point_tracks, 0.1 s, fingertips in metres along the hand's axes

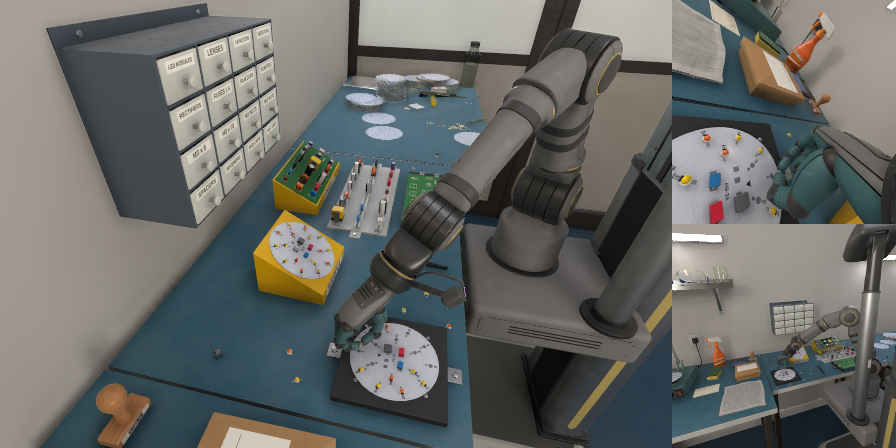R 31 181 546, -2 81 58, -91 23 -34, 0, tips 15 28 91, 16 44 92, 5 36 59. Base. Camera 488, 1 -82 -58
0: (360.4, 287.5, 0.476)
1: (361.9, 342.8, 0.549)
2: (349.9, 347.3, 0.542)
3 thumb: (0.015, 0.028, 0.091)
4 index: (0.016, 0.044, 0.092)
5 middle: (0.005, 0.036, 0.059)
base: (0.000, 0.000, 0.000)

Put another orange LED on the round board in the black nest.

0: (360.1, 289.2, 0.479)
1: (361.6, 344.1, 0.552)
2: (349.6, 348.6, 0.545)
3 thumb: (0.015, 0.030, 0.089)
4 index: (0.017, 0.042, 0.090)
